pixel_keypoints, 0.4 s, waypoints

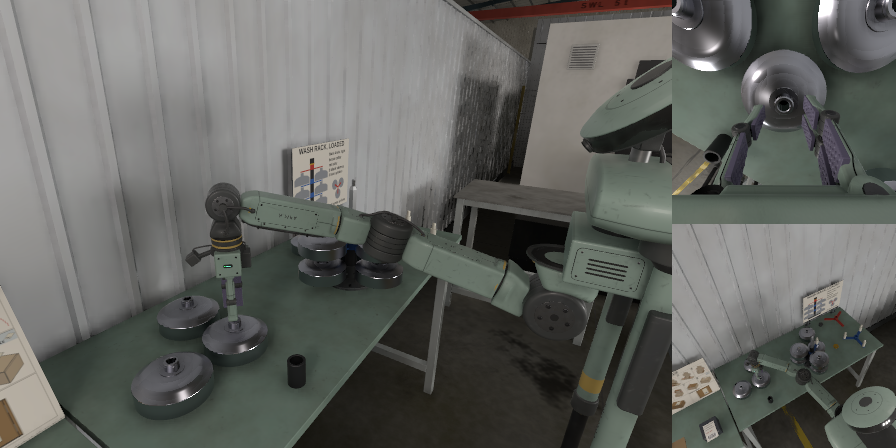R -233 186 840, -2 94 34, -24 -33 91, 48. Base. Camera 568, 2 -94 -33

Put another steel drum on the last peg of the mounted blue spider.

R394570515398653514399628513 B500500500
